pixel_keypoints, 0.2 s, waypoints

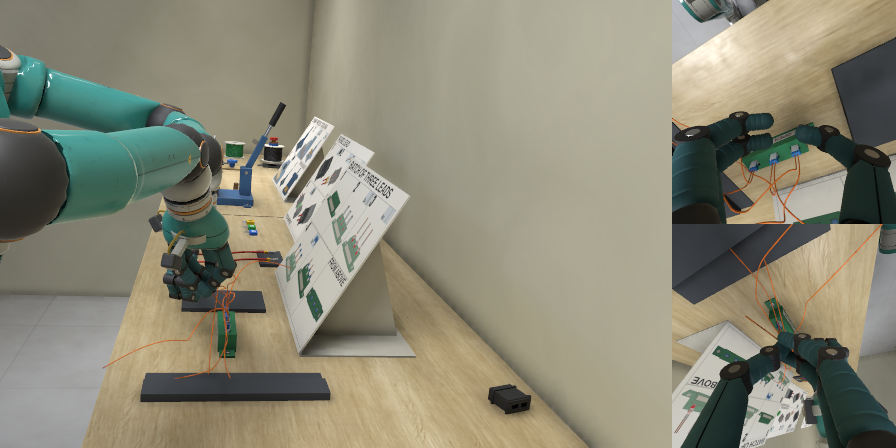R -184 85 961, 3 73 68, -98 -13 18, 0, tips 0 -2 146, 12 1 147, -12 3 147. L -233 121 1094, -8 97 22, 31 -19 93, 21, tips 0 20 129, 12 -18 131, -12 -18 130. Base. Camera 435, 9 -97 -22

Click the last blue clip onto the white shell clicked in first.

R358497500380588500367586500t500506497i500495498m500495498 L355501501358602499347611503t500499500i500500499m500500500 B500500500
